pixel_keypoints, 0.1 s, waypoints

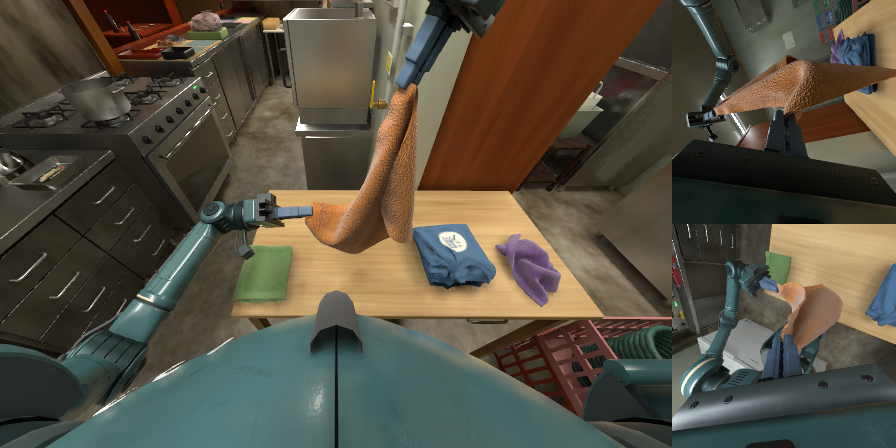R 97 -193 299, -42 70 58, 79 -4 61, 2. L -61 -27 490, 99 -6 -12, 12 12 98, 3. Base. Head 0 49. Camera 1428, 0 -66 -75

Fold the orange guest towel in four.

R643135532569299550577304540 L407479448463474476462473488 B500500500 E504499
